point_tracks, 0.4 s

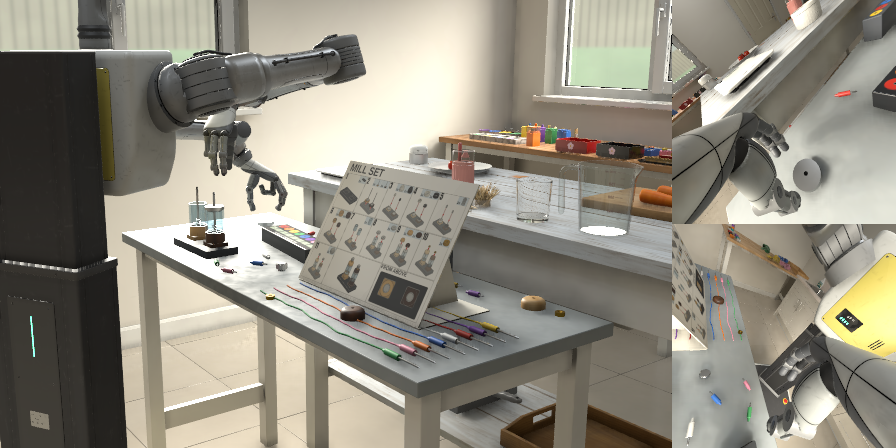R -270 -139 1978, 1 98 22, -19 21 -96, 61, tips 12 12 134, 26 89 135, 7 89 135, -11 43 71. L -212 -53 2446, 1 98 18, -98 4 -19, 60, tips 12 -13 134, 25 -89 135, 7 -89 135, -11 -43 71. Base. Camera 529, 0 -98 -22
0: (222.4, 116.3, 1.952)
1: (229.4, 163.5, 2.016)
2: (218.7, 168.3, 1.939)
3: (0.012, 0.012, 0.134)
4: (0.026, 0.089, 0.135)
5: (0.007, 0.089, 0.135)
6: (-0.011, 0.043, 0.071)
10: (263.7, 165.6, 2.423)
11: (251.4, 205.8, 2.438)
12: (277.8, 204.8, 2.453)
13: (0.012, -0.013, 0.134)
14: (0.025, -0.089, 0.135)
15: (0.007, -0.089, 0.135)
16: (-0.011, -0.043, 0.071)
base: (0.000, 0.000, 0.000)

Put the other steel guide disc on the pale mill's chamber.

5: (0.007, 0.090, 0.135)
10: (263.8, 174.2, 2.414)
11: (251.5, 214.5, 2.429)
12: (278.0, 213.4, 2.444)
14: (0.025, -0.090, 0.135)
16: (-0.011, -0.043, 0.072)
